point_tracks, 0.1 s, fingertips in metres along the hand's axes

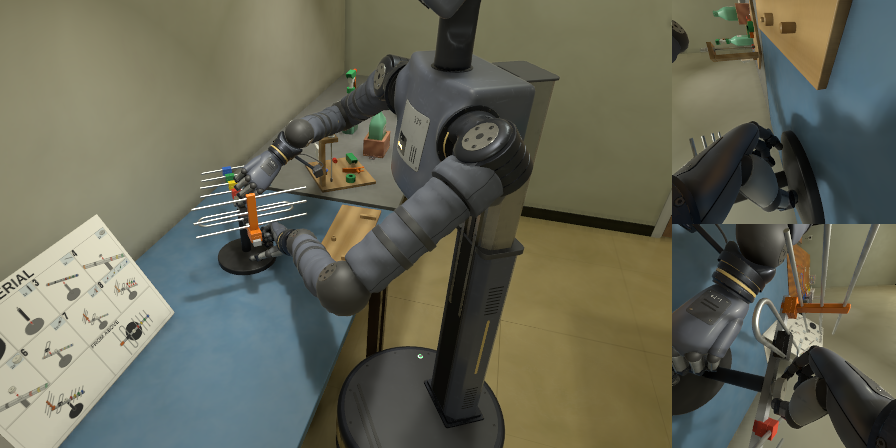R -241 -64 1204, -72 49 48, -18 54 -82, 12, tips 15 28 124, 15 68 125, 7 43 68, -10 40 61, -21 40 55. L -203 73 1286, -80 37 47, -22 55 -80, 41, tips 8 -9 124, 12 -88 125, 6 -44 73, -10 -41 65, -21 -39 59. Camera 792, 0 -84 -55
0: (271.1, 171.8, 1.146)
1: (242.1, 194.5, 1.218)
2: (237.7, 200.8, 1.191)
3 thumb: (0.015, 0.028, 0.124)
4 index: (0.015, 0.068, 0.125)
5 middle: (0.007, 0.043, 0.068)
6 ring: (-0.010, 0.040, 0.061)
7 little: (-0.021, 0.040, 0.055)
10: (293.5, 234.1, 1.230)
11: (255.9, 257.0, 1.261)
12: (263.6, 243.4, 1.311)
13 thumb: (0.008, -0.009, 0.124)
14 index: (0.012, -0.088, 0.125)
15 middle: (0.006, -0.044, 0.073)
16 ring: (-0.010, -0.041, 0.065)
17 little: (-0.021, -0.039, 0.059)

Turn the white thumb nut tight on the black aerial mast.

0: (270.6, 172.0, 1.146)
1: (241.0, 196.0, 1.213)
2: (238.2, 200.0, 1.196)
3 thumb: (0.020, 0.068, 0.105)
4 index: (0.022, 0.028, 0.105)
5 middle: (0.007, 0.043, 0.065)
6 ring: (-0.010, 0.041, 0.057)
7 little: (-0.021, 0.041, 0.053)
10: (292.6, 238.1, 1.235)
11: (255.3, 262.3, 1.264)
12: (263.3, 248.2, 1.317)
13 thumb: (0.015, -0.006, 0.125)
14 index: (0.015, -0.088, 0.126)
15 middle: (0.006, -0.044, 0.072)
17 little: (-0.021, -0.039, 0.058)
